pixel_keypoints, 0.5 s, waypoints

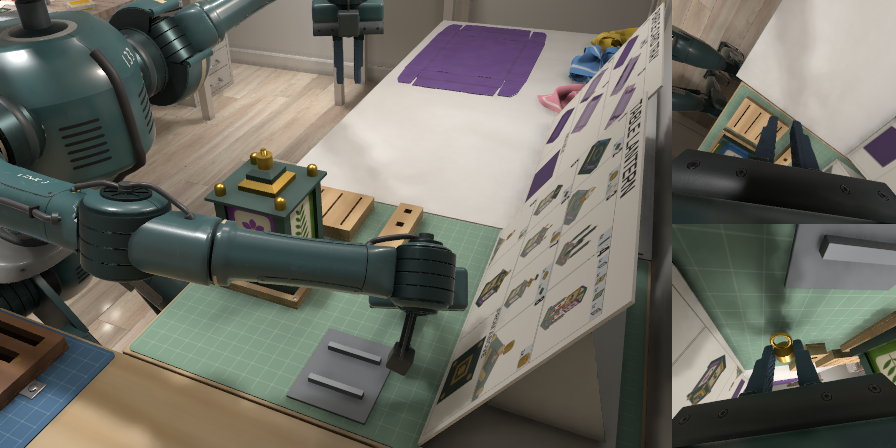R 104 96 781, 9 21 97, -100 -2 9, 25. L 21 -249 984, 3 82 57, 100 -3 0, 18. Base. Camera 563, -3 -82 -57

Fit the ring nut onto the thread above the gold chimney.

R558566477577569481557595477 L510166500
